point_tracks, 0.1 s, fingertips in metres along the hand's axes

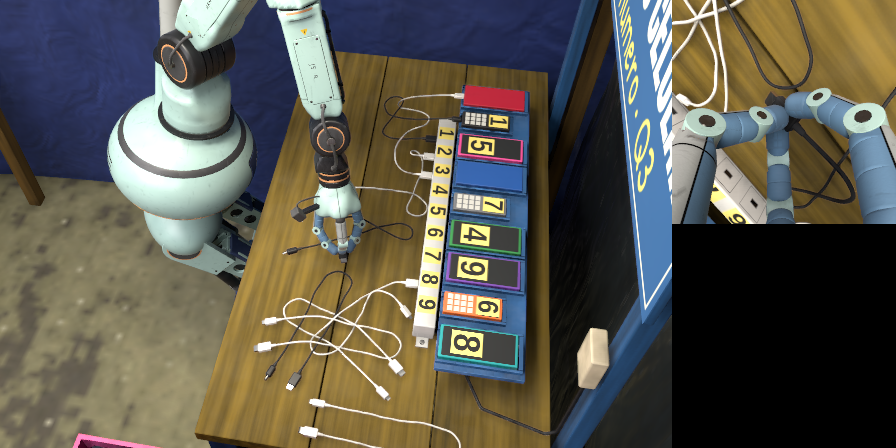R 12 48 1446, 9 86 50, -12 -49 86, 6, tips 0 -5 141, 14 2 144, -13 2 144. Base. Camera 1232, -1 -62 -78
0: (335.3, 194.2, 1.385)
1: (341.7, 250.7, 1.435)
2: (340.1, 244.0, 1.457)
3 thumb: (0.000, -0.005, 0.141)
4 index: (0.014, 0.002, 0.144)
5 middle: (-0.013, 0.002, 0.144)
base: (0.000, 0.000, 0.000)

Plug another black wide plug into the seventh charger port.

0: (336.2, 195.3, 1.388)
1: (347.7, 249.8, 1.441)
2: (345.2, 244.8, 1.458)
3 thumb: (0.000, -0.004, 0.140)
4 index: (-0.003, -0.001, 0.136)
5 middle: (0.003, -0.001, 0.136)
